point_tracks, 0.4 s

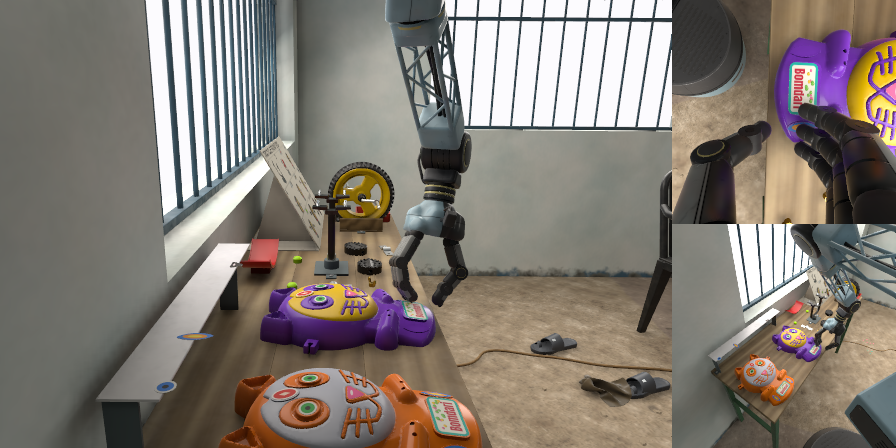R 169 130 967, -17 98 -7, -98 -17 -3, 33, tips 0 -30 176, 30 27 178, 0 27 178, -30 27 178. Camera 1168, 1 -97 -25
0: (432.8, 229.3, 0.975)
1: (436.4, 293.1, 0.968)
2: (409.3, 288.3, 0.966)
3: (0.000, -0.030, 0.176)
4: (0.030, 0.027, 0.178)
5: (0.000, 0.027, 0.178)
6: (-0.030, 0.027, 0.178)

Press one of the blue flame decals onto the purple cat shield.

0: (432.5, 232.8, 0.976)
1: (436.4, 296.5, 0.968)
2: (409.2, 291.9, 0.966)
3: (0.000, -0.029, 0.176)
5: (0.000, 0.028, 0.178)
